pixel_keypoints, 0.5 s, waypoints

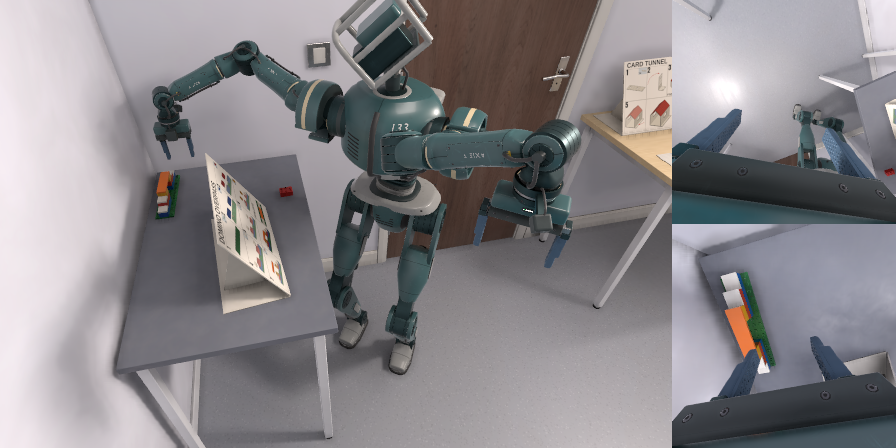R -548 -246 1450, 2 74 67, 98 -14 13, 70. L 312 43 727, 3 74 67, -89 -29 36, 110. Base. Camera 947, -3 -74 -67

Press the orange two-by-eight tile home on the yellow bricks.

R341343497336392497365386498 L694455500 B500500500
